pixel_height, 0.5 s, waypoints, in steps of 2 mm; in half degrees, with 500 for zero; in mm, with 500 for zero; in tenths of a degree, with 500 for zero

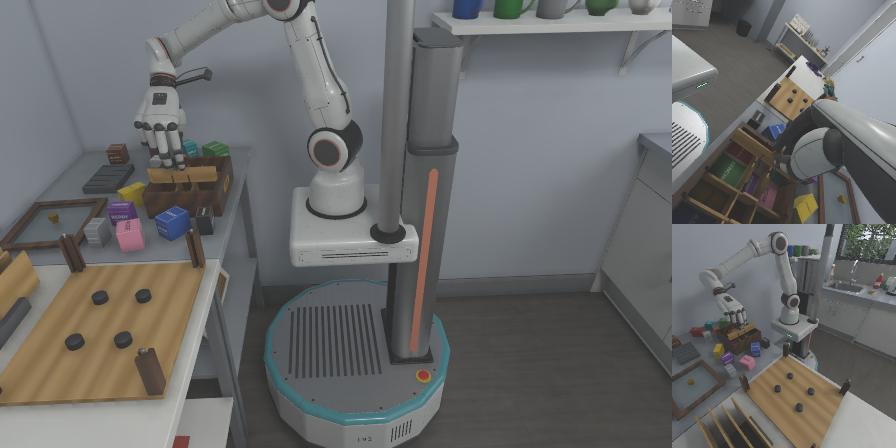R -434 519 1088, -2 100 -8, 9 -8 -99, 0, tips 22 56 176, 34 76 178, 8 75 178, -14 62 79, -31 60 72. Base. Camera 1441, -1 55 83, 100 1 0

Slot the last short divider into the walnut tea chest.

R177164456500499500500t502524491i498490495m499487493r500500500l501499501 B500500500
